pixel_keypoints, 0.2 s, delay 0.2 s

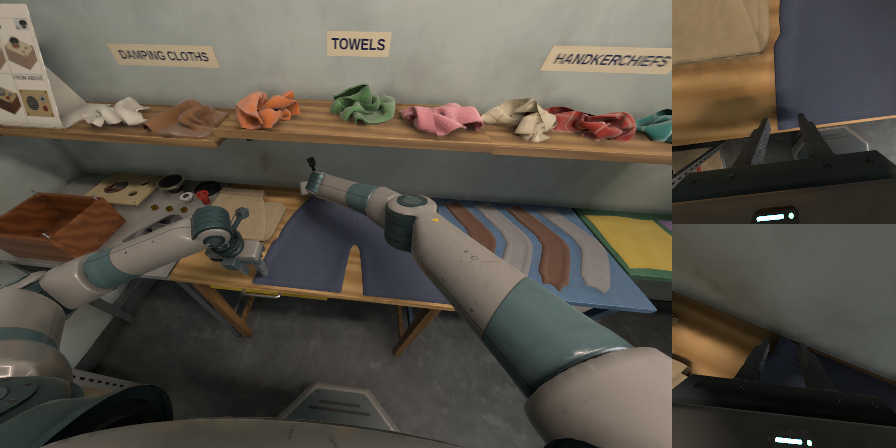R -80 -152 960, -10 -11 99, 99 -14 8, 52. L -248 145 689, 4 54 84, 99 5 -9, 52. Base. Camera 1434, 0 -67 -74

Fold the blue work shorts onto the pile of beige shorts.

R480443506471445505488442505 L403545500430571500408569500 B500500500
